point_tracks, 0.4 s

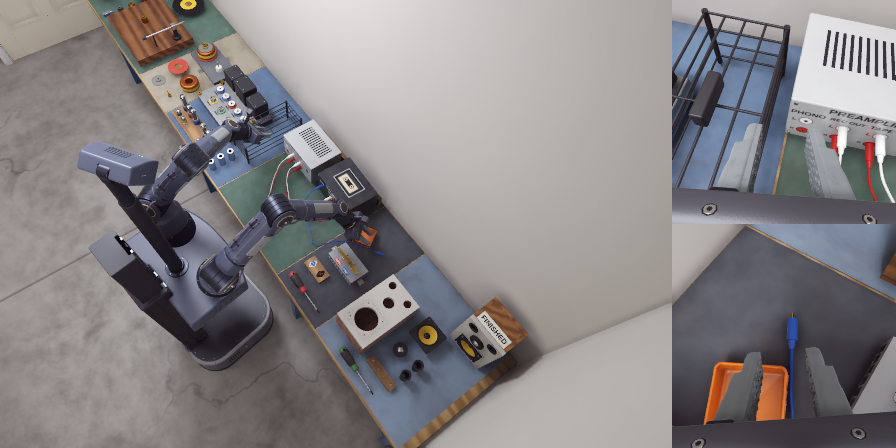R 132 58 1854, 59 51 62, -27 86 -44, 33. L -303 -393 1941, 51 -15 85, 69 66 -30, 33. Base. Camera 1779, 4 -45 -89
0: (350.5, 222.2, 1.779)
1: (368.8, 231.5, 1.865)
2: (365.7, 242.7, 1.842)
10: (245.3, 130.7, 1.839)
11: (268.2, 135.1, 1.933)
12: (260.3, 127.8, 1.949)
base: (0.000, 0.000, 0.000)

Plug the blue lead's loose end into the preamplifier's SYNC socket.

0: (356.3, 228.3, 1.818)
1: (373.9, 239.1, 1.901)
2: (369.7, 249.7, 1.878)
